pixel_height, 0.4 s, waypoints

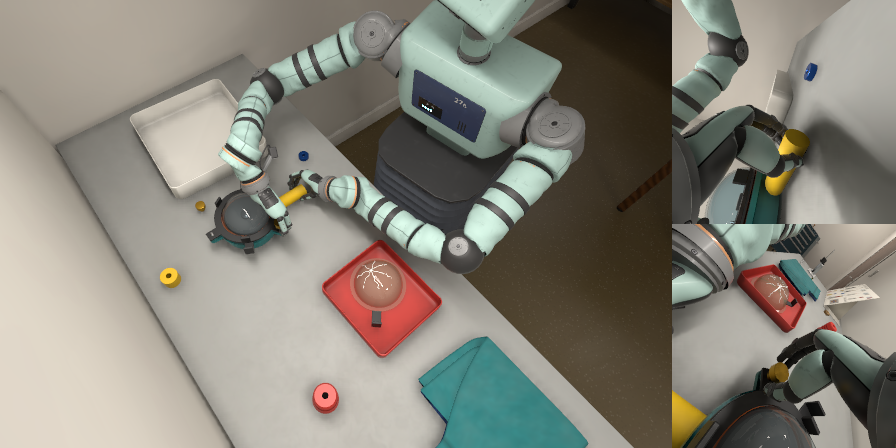R -130 892 494, -1 100 0, 61 0 -79, 33, tips 12 17 104, 18 62 105, 3 62 105. L -93 956 623, -54 84 -1, 57 34 -75, 25, tips 14 -21 104, 18 -59 105, 4 -58 106. Base. Camera 979, 1 88 48, 100 -1 0

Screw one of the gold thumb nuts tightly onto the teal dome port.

R278221088499426499501t500500500i500500500m500500500 L297191022500500500485t509449462i498540477m500522491 B500500500
